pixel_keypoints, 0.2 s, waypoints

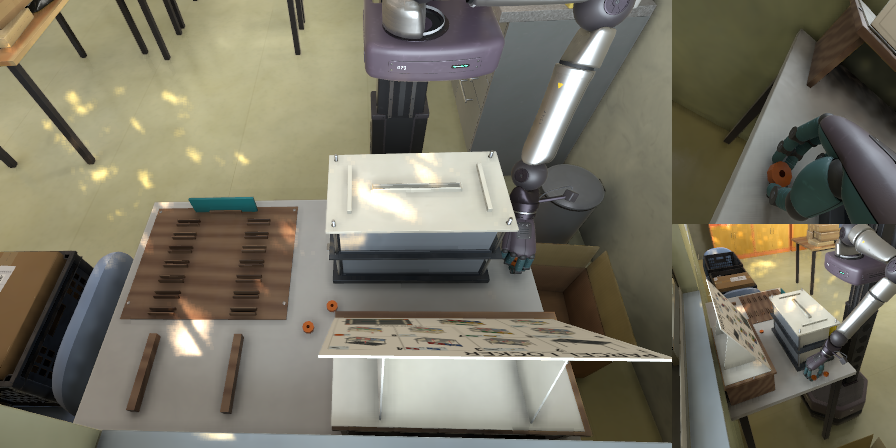R 462 96 1009, 6 57 82, -11 82 -56, 21, tips 15 29 124, 24 64 125, 6 65 125, -10 40 64, -21 39 58. Base. Camera 917, -6 -57 -82

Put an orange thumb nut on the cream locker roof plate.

R692515498676546494678560502t502518494i499492498m500492497r500500497l501501497 B500500500
